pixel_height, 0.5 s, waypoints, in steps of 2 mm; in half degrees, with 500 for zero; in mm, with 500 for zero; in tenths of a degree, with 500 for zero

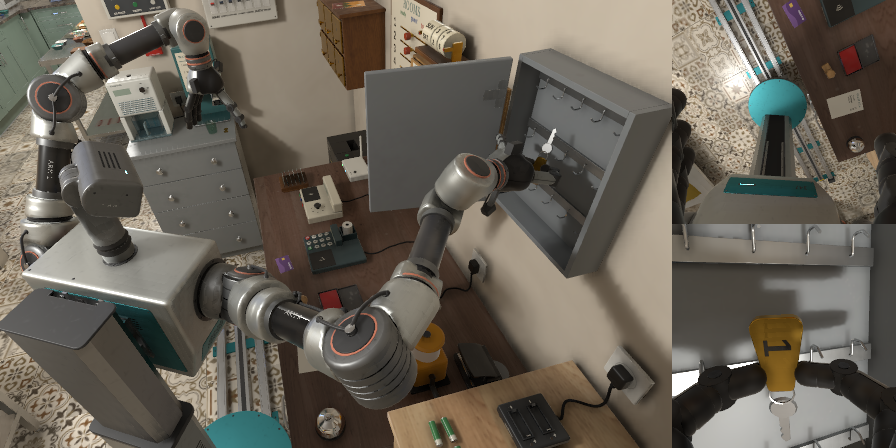R 372 475 703, 80 27 54, -57 2 82, 17, tips 0 -20 129, 23 101 131, 0 15 131, -23 99 132. L -360 469 1008, 0 100 0, 96 0 -28, 126, tips 0 76 145, 23 -74 147, 0 -74 147, -23 -74 147. Base. Camera 1861, -5 65 76, 100 8 0

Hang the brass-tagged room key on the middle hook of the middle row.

R547165689501499499485t500519488i500502498m500470477r500504495 L216120696 B500500500
